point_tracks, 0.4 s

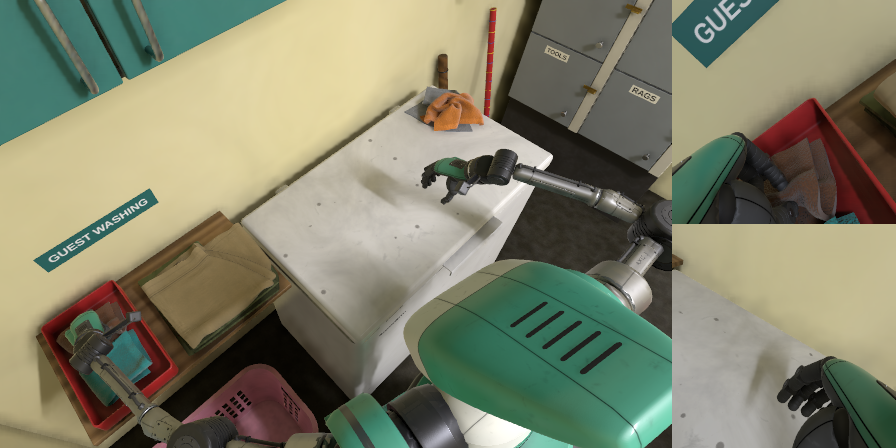R 265 -86 1141, -14 54 83, -62 -70 36, 49, tips 15 15 124, 21 79 125, 4 79 125, -13 80 122, -28 82 110. L -583 271 1082, -11 43 89, 70 67 -24, 0, tips 15 -40 122, 16 -59 124, 7 -45 63, -10 -43 56, -22 -42 51. Base. Camera 1906, -4 -56 -83
0: (450.9, 160.8, 1.041)
1: (443.8, 199.6, 1.128)
2: (425.5, 182.1, 1.153)
3: (0.015, 0.015, 0.124)
4: (0.021, 0.079, 0.125)
5: (0.004, 0.079, 0.125)
6: (-0.013, 0.080, 0.122)
7: (-0.028, 0.082, 0.110)
10: (84.3, 319.3, 0.975)
11: (106.3, 333.3, 1.080)
12: (101.8, 327.5, 1.085)
13: (0.015, -0.040, 0.122)
14: (0.016, -0.059, 0.124)
15: (0.007, -0.045, 0.063)
16: (-0.010, -0.043, 0.056)
17: (-0.022, -0.042, 0.051)
base: (0.000, 0.000, 0.000)

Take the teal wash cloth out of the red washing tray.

0: (450.8, 160.8, 1.041)
1: (443.8, 199.6, 1.128)
2: (425.4, 182.0, 1.153)
7: (-0.028, 0.081, 0.109)
10: (78.9, 317.4, 0.964)
11: (101.6, 331.8, 1.068)
12: (97.0, 326.0, 1.073)
13: (0.021, -0.074, 0.102)
14: (0.024, -0.022, 0.102)
15: (0.007, -0.044, 0.063)
16: (-0.010, -0.043, 0.055)
17: (-0.021, -0.041, 0.051)
